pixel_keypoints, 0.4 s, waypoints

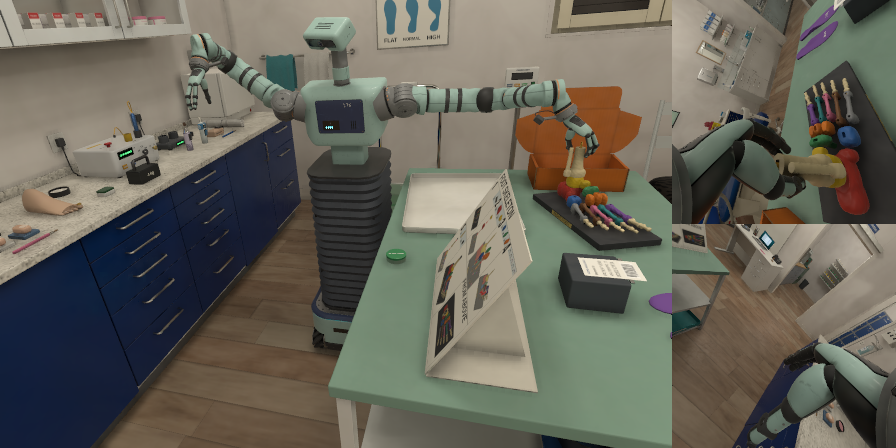R -456 -407 1387, 8 90 44, -27 44 -86, 81, tips 13 -10 103, 18 89 104, 3 90 105. L 755 -222 1269, 25 79 56, -61 -32 73, 33, tips 12 -16 104, 17 -62 105, 3 -62 105. Base. Camera 600, -8 -90 -44

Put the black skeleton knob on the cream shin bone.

R357264500t500500500 L741320486728374489750378482t500500500i500500500m500500500 B500500500
